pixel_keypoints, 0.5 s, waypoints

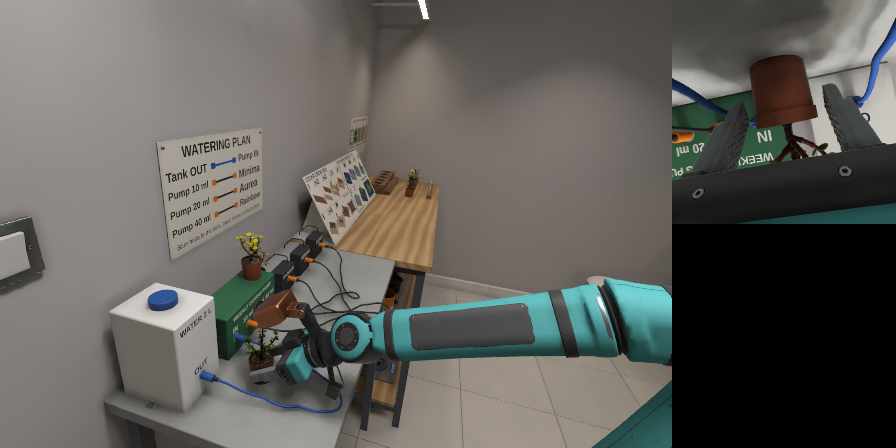R -146 289 709, -84 36 40, -29 32 -90, 65. Camera 1420, 6 -93 -35

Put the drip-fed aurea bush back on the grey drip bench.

R510657515467667503455708501
